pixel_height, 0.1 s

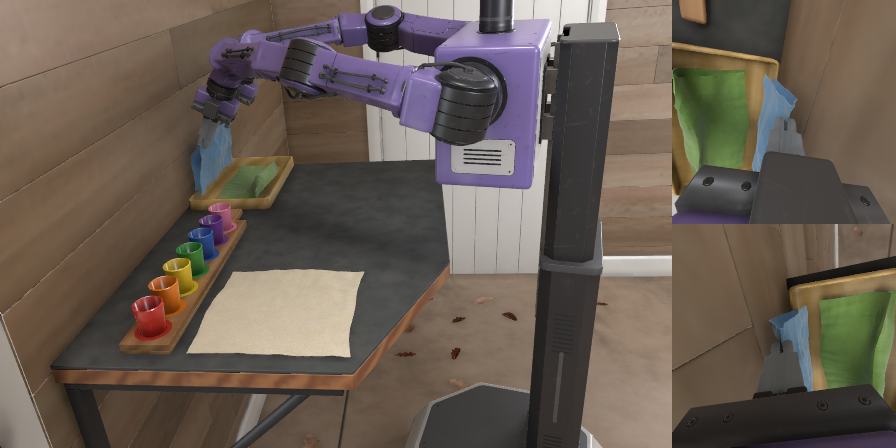R -324 387 1526, -45 89 6, 88 46 -11, 2. L -347 386 1349, -45 89 5, -88 -46 11, 2. Base. Camera 540, -3 42 91, 100 8 0

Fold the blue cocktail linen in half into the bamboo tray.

R225122150500500501501 L203142151500500501501 B500500500
